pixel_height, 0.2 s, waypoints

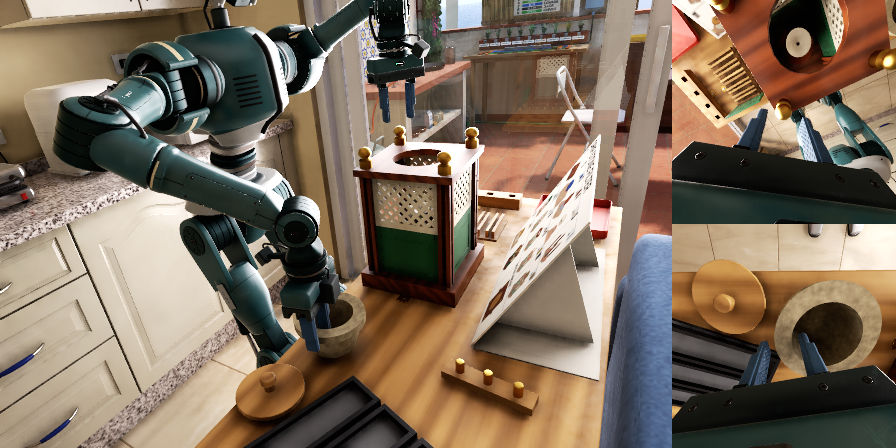R -87 463 563, 0 100 2, 34 -2 94, 40. L 112 203 947, 1 100 0, -96 1 -29, 46. Base. Camera 536, -5 43 90, 99 12 0

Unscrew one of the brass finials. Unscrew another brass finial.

R316325088500506500500 L397113333
